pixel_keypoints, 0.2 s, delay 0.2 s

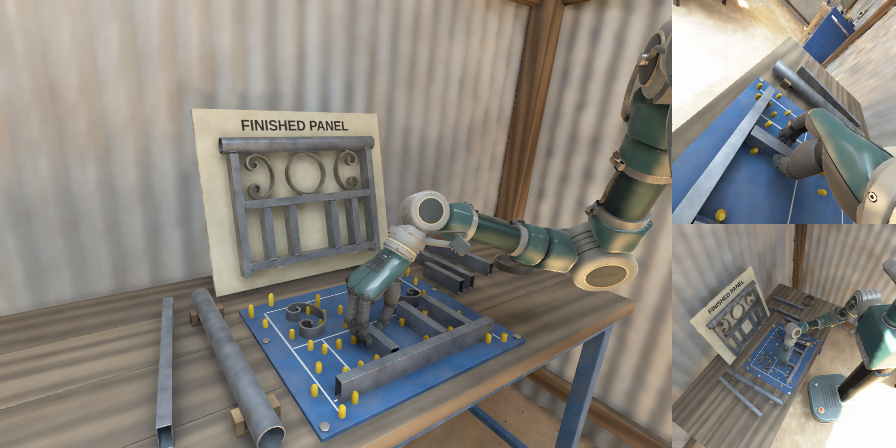R 62 182 617, -4 96 28, -85 12 -52, 13, tips 16 34 124, 24 62 125, 7 62 125, -11 42 56, -22 42 51. Base. Camera 400, 3 -95 -30

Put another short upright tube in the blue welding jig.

R540565503542659501529665505t500500500i500500500m500499500r500500500l500500500 B500500500
